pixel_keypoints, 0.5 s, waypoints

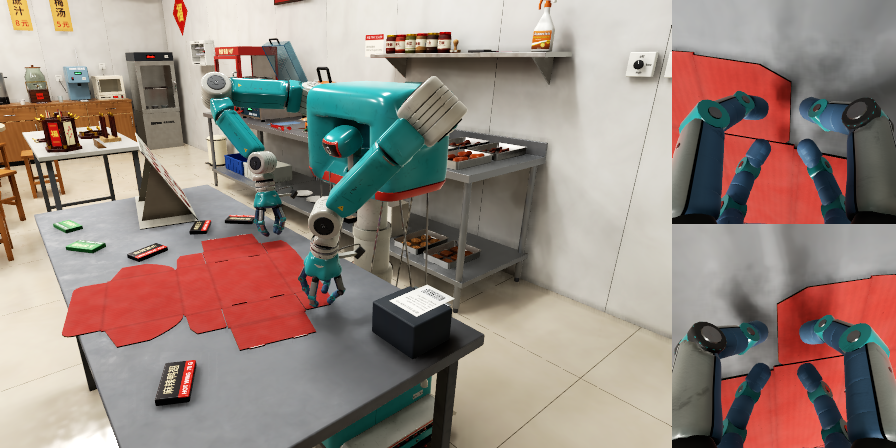R -202 22 1399, 11 98 14, -39 17 -91, 36, tips 0 -25 123, 24 0 123, 0 24 123, -24 0 123. L -37 164 1029, -9 83 54, 92 28 -28, 35, tips 0 24 123, 24 0 123, 0 -24 123, -24 0 123. Base. Camera 547, -1 -94 -35

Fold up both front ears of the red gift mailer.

R431463506440517509430523503t500500500i501500500m500501500r499500500 L488557510496625508472611510t500501500i500500500m500499500r499500500 B500500500
